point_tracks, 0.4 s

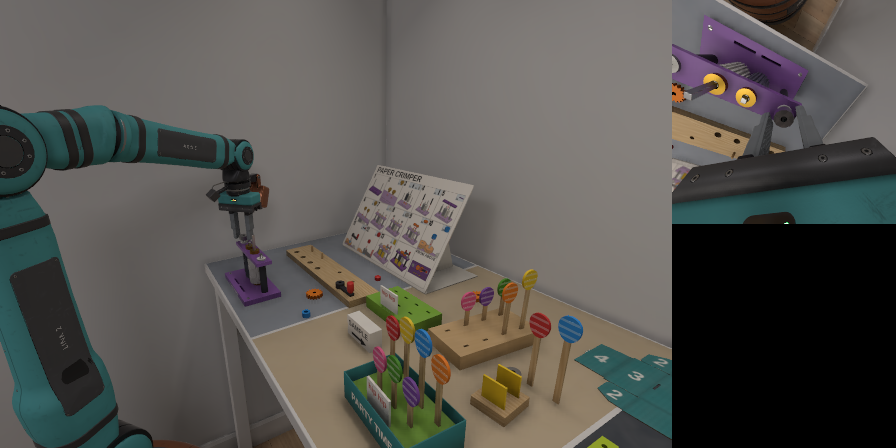R -263 29 1085, 4 95 31, -93 -8 36, 34. Base. Camera 1281, -4 -95 -31
0: (237.5, 192.2, 1.049)
1: (250.4, 234.2, 1.076)
2: (234.6, 232.5, 1.095)
base: (0.000, 0.000, 0.000)

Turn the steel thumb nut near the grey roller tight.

0: (237.4, 192.2, 1.049)
1: (251.0, 231.2, 1.101)
2: (233.5, 235.6, 1.070)
